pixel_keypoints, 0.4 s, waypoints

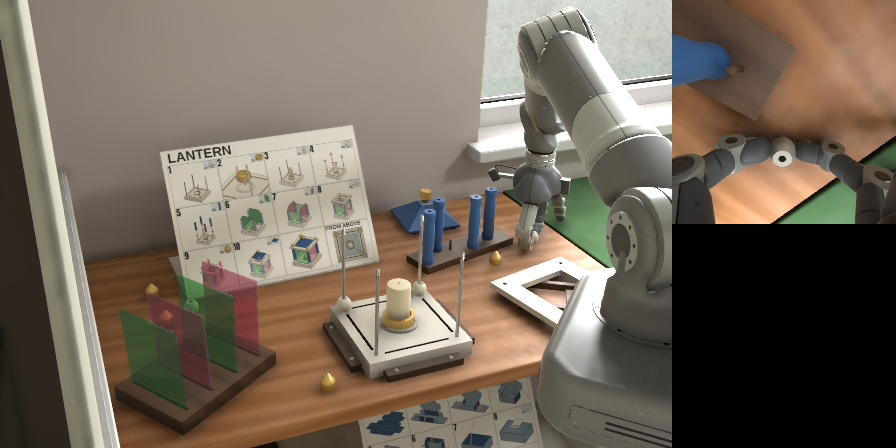R 413 35 1715, 1 90 44, 47 -39 79, 22, tips 0 -25 158, 30 124 158, 0 20 160, -30 123 158. Base. Camera 793, -1 -90 -44

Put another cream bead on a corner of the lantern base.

R698447500691527504694520496t500503499i500490509m500495498r500488509 B500500500
